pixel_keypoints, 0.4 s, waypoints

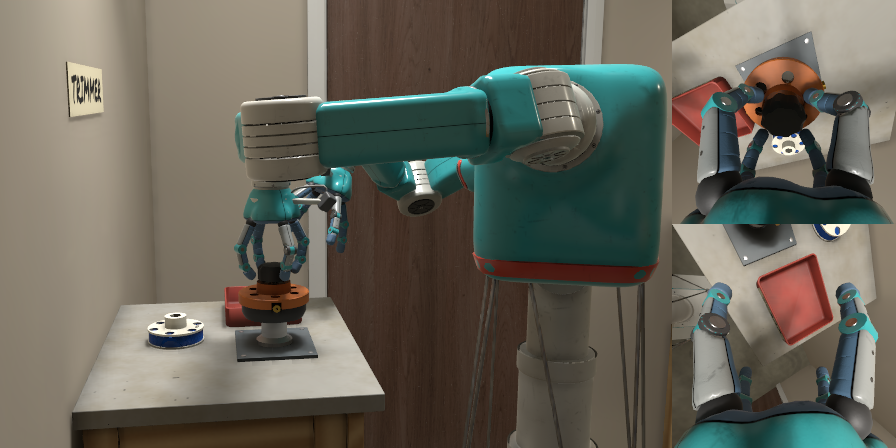R -46 15 1380, -39 92 -9, -53 -14 84, 126, tips 0 -73 123, 72 0 123, 0 72 123, -72 0 123. L -97 69 1189, 1 99 16, 54 13 -83, 59, tips 0 36 123, 37 0 123, 0 -36 123, -36 0 123. Base. Camera 388, 0 -99 -16

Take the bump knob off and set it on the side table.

R499420500i500500500 L435450500446569513428561488t500487500i486500500m500514500r514500500 B500500500
